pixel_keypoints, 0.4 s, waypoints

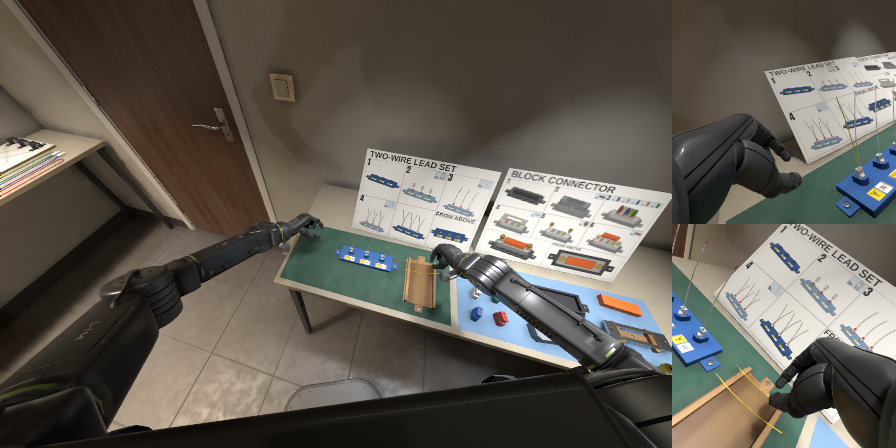R 302 119 694, -14 51 85, 1 -85 52, 1, tips 12 29 105, 14 49 105, 5 37 62, -8 34 55, -18 33 50. L -56 23 756, 68 38 63, -40 91 -12, 8, tips 13 -24 105, 13 -54 105, 5 -37 62, -8 -34 55, -18 -33 50. Base. Camera 696, 0 -63 -77

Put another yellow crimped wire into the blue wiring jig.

R620544556595570548595564541t500500500i500500500m500500500r500500500l500500500 L454487500480517499485501501t501500500i500500500m500500499r500500500l500500500 B500500500
